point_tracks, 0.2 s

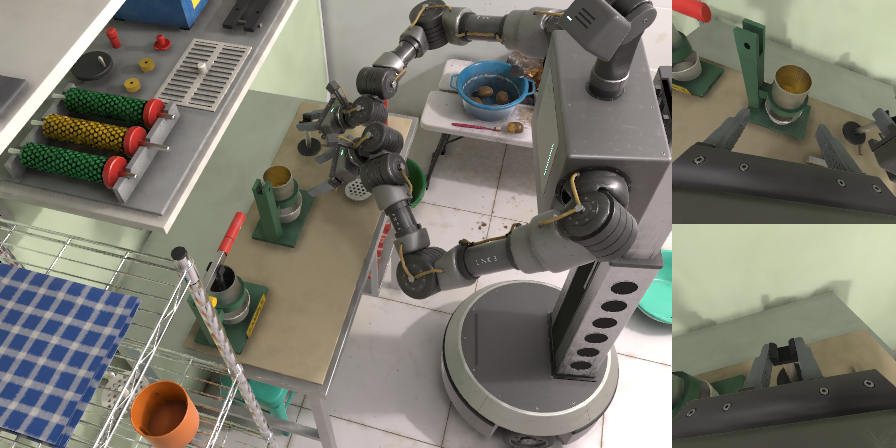R -84 -275 1726, -80 1 60, 38 -76 52, 32. L -45 -118 1560, -71 32 63, 15 -80 58, 92. Base. Camera 1371, -7 -59 -80
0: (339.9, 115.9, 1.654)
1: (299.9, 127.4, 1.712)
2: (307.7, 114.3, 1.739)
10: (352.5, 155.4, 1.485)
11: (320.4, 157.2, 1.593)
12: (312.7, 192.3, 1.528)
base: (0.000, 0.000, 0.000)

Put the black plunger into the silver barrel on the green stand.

0: (337.3, 102.3, 1.611)
1: (296.0, 119.0, 1.659)
2: (300.0, 107.3, 1.684)
10: (352.6, 155.5, 1.485)
11: (320.5, 157.2, 1.592)
12: (312.8, 192.3, 1.528)
